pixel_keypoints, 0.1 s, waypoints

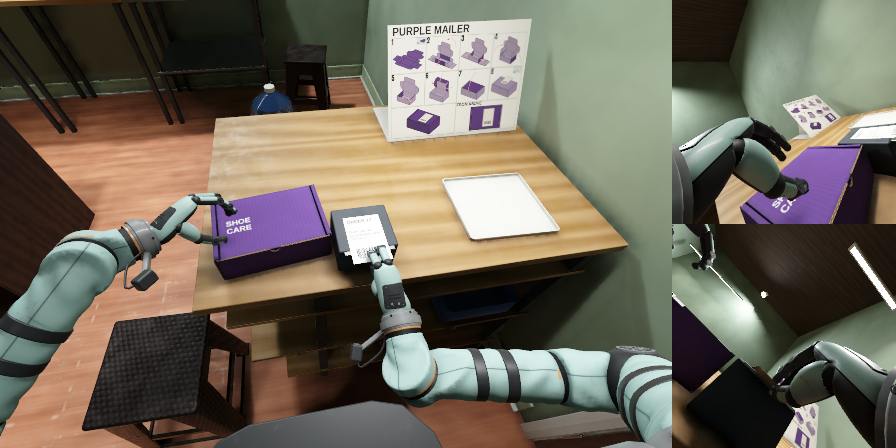R 70 65 571, -15 -40 91, -6 -91 -41, 2, tips 13 32 105, 18 48 105, 4 47 105. L -196 -2 540, 64 21 74, -24 97 -6, 37, tips 12 -10 105, 18 -63 105, 4 -57 105. Base. Head -10 46. Camera 1387, 2 -62 -78

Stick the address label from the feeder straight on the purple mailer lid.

R557603484537553486537540490t500505500i500496500m500495500 L316455501383506503393468498t500495500i500505500m500505500 B500500500 E499499
